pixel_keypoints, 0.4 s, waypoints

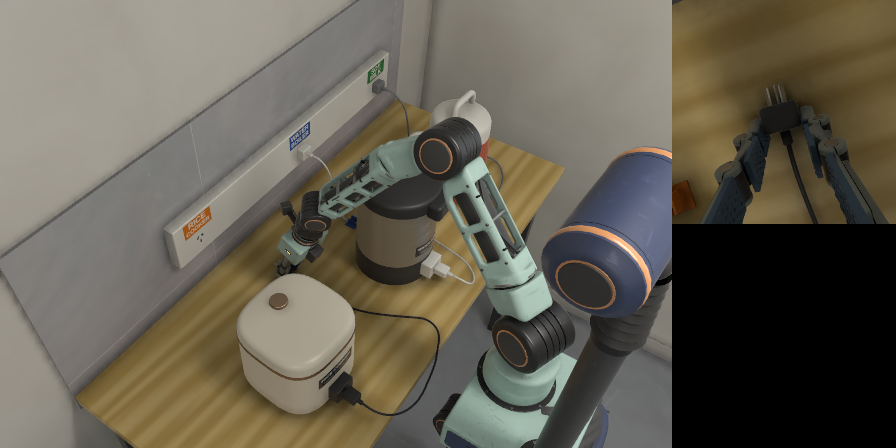R -114 107 1607, -26 47 84, 66 -55 52, 32. Base. Camera 1273, 1 -69 -73

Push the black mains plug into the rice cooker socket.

R465514477451553483457546473 B500500500
